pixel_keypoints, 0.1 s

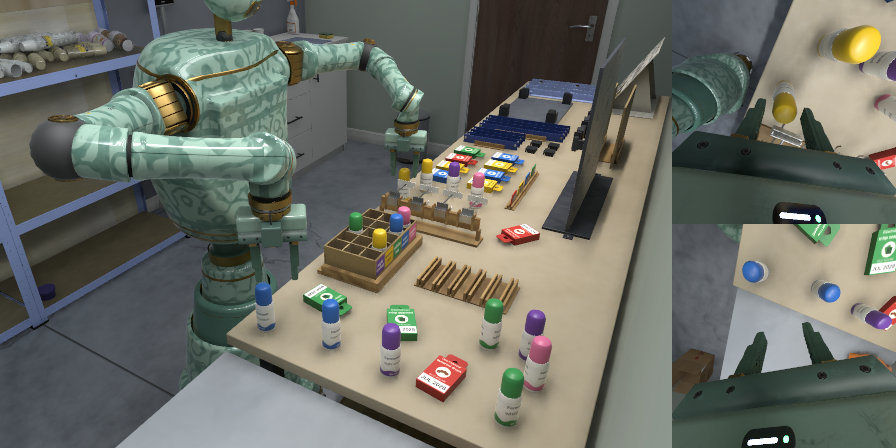R -102 84 920, 2 87 49, 100 -5 5, 51. L 196 -150 1531, 2 88 48, 96 12 -26, 50. Base. Camera 697, -2 -88 -48

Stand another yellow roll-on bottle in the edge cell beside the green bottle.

R435479500 L568367505579429504555425504 B500500500
